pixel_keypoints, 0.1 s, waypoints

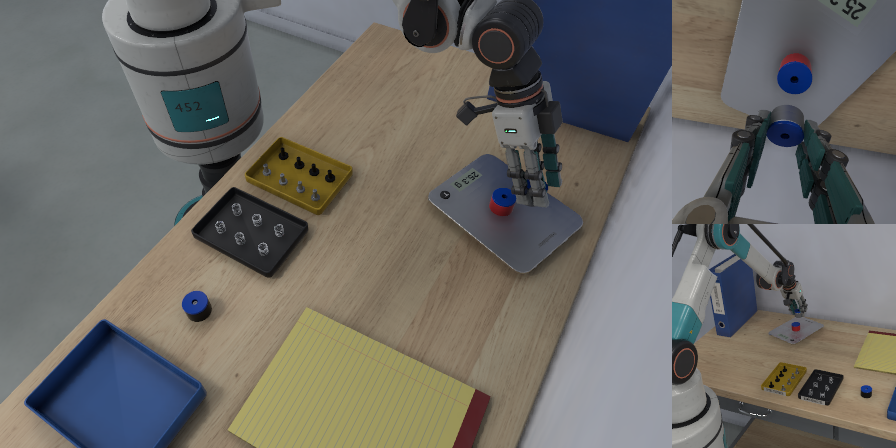R 318 -63 821, 37 74 56, 59 -66 47, 39. Camera 736, -4 -60 -80

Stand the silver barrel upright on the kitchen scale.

R694347517701455518713426513
